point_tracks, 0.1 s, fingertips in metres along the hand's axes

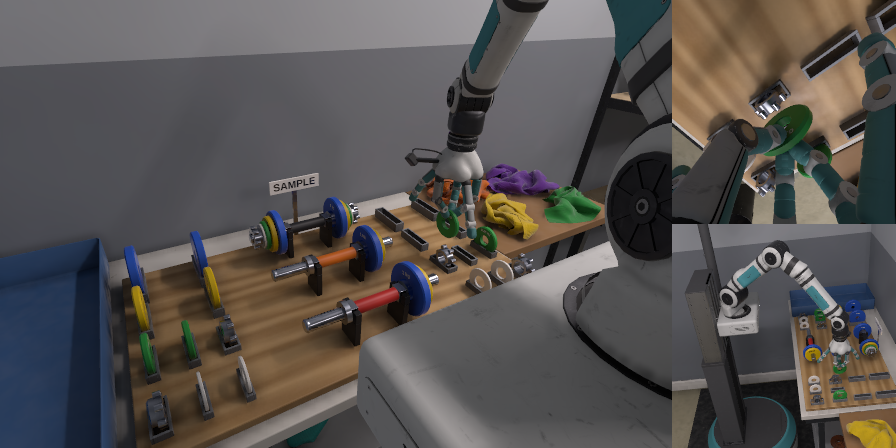R 257 -29 876, -1 87 50, 88 -23 41, 7, tips 0 -10 146, 93 -30 143, 6 10 146, -6 10 145, -99 -32 141. Base. Camera 561, 1 -87 -50
0: (457.7, 160.0, 0.816)
1: (444.2, 211.6, 0.870)
2: (453.2, 209.1, 0.881)
3 thumb: (0.000, -0.010, 0.146)
4 index: (0.093, -0.030, 0.143)
5 middle: (0.006, 0.010, 0.146)
6 ring: (-0.006, 0.010, 0.145)
7 little: (-0.099, -0.032, 0.141)
base: (0.000, 0.000, 0.000)

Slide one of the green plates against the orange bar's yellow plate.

0: (434.0, 160.0, 0.808)
1: (420.0, 212.6, 0.860)
2: (432.8, 209.2, 0.875)
3 thumb: (0.000, 0.020, 0.122)
4 index: (0.089, -0.029, 0.145)
5 middle: (-0.007, -0.014, 0.127)
6 ring: (0.006, -0.012, 0.127)
7 little: (-0.098, -0.032, 0.140)
